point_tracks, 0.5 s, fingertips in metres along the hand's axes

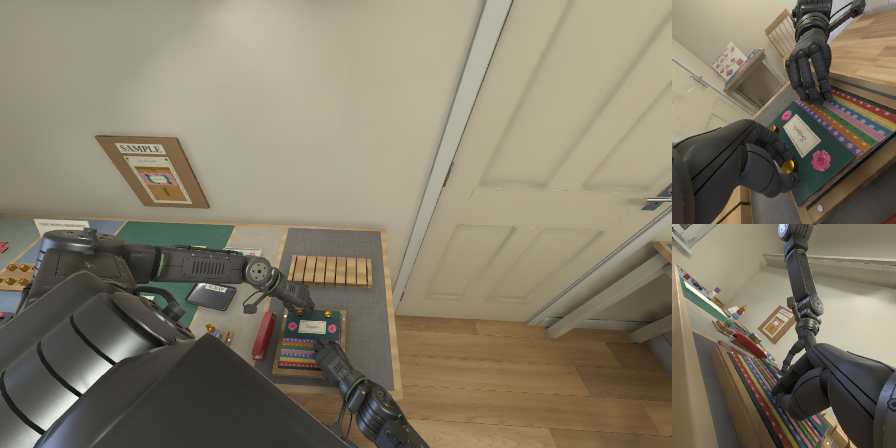R -52 332 653, -43 18 88, -51 -86 -7, 0, tips 8 34 102, 17 38 104, 3 41 106, -10 51 101, -23 40 92. L -103 246 722, 0 69 72, -100 -7 6, 14, tips 13 -26 105, 20 -53 105, 5 -53 105, -8 -33 56, -18 -33 50. Base. Head 33 46. Camera 740, 0 -69 -72
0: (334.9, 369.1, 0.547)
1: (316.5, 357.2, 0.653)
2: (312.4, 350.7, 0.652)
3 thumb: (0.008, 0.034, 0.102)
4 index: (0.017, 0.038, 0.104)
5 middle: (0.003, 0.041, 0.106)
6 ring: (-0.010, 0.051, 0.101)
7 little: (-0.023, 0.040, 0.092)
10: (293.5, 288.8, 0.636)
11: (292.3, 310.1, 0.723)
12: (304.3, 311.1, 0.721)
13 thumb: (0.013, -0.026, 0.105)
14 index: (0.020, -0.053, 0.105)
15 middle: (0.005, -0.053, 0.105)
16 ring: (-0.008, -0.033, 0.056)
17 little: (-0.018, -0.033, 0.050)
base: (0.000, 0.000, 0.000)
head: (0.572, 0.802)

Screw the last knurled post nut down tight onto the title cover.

0: (334.7, 368.8, 0.549)
1: (316.4, 357.1, 0.655)
2: (312.4, 350.6, 0.654)
3 thumb: (0.008, 0.032, 0.102)
4 index: (0.017, 0.037, 0.103)
5 middle: (0.004, 0.038, 0.105)
10: (293.6, 289.1, 0.636)
11: (296.5, 308.2, 0.728)
12: (300.7, 313.3, 0.717)
13 thumb: (0.014, -0.046, 0.097)
14 index: (0.019, -0.043, 0.102)
15 middle: (0.005, -0.045, 0.101)
16 ring: (-0.008, -0.033, 0.051)
17 little: (-0.017, -0.033, 0.046)
